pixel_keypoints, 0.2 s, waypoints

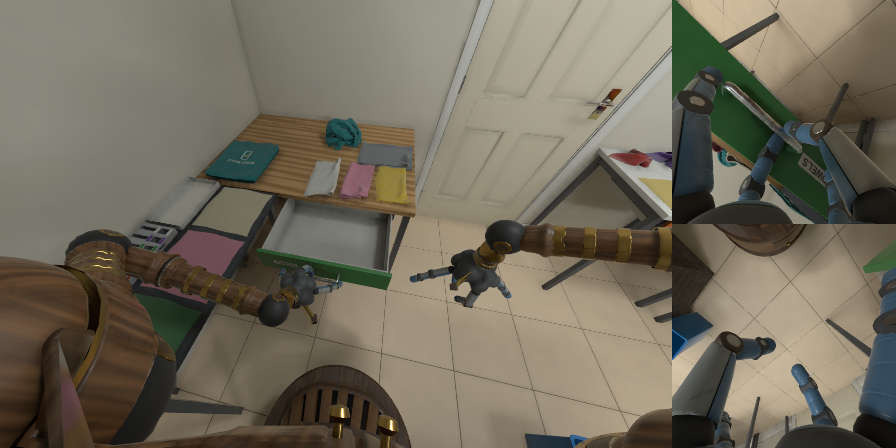R 402 216 744, 0 66 75, 18 -74 65, 40, tips 0 -30 179, 146 0 157, 0 30 178, -146 0 157. L -99 205 859, 23 -7 97, -15 98 10, 5, tips 0 14 179, 116 0 177, 0 -12 178, -116 0 177. Base. Head 11 49. Camera 1484, 0 -65 -76

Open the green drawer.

R636568500621610495618581504t500500500i500500501m500501500r499500500 L461594500473581499474575501t500497498i500500500m499502499r500500500 B500500500
